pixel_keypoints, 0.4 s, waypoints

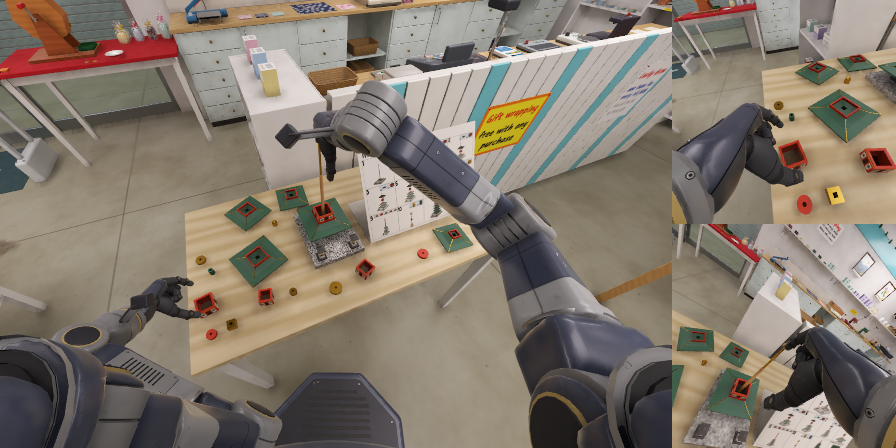R -25 -147 528, -12 39 92, -27 -90 34, 59, tips 15 -3 125, 15 97 125, 6 44 74, -10 40 66, -22 39 60. L -363 186 615, 44 34 83, 50 68 -54, 53, tips 15 0 124, 15 -93 126, 6 -44 74, -10 -40 66, -22 -39 60. Base. Camera 680, 0 -62 -79

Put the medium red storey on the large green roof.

R463410698460482628448450627t500500499i500500500m500500500r500500500l500500500 L313605532366632526359592530t500500500i500499500m500500500r500500500l500500500 B500500500
